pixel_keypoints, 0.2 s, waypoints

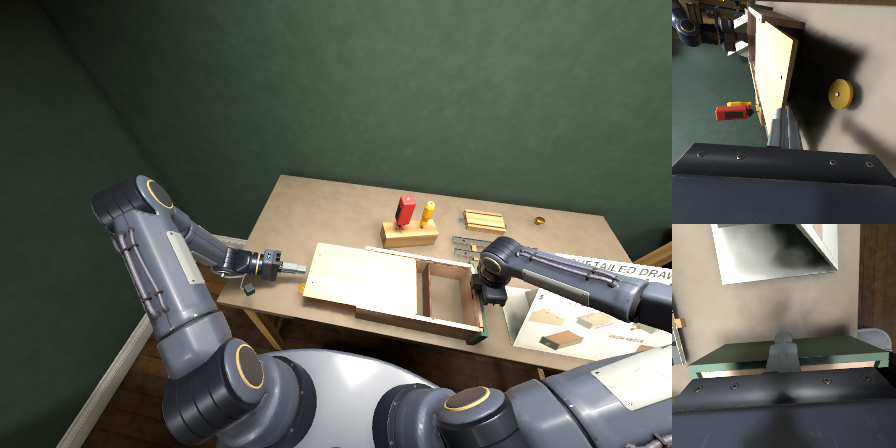R 434 216 726, 25 65 72, -19 76 -62, 0. L -107 143 781, 95 16 25, -30 61 74, 0. Base. Camera 1583, 0 -63 -78

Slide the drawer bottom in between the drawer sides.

R655579500646602504647616496 L429557497467568502469563502 B500500500
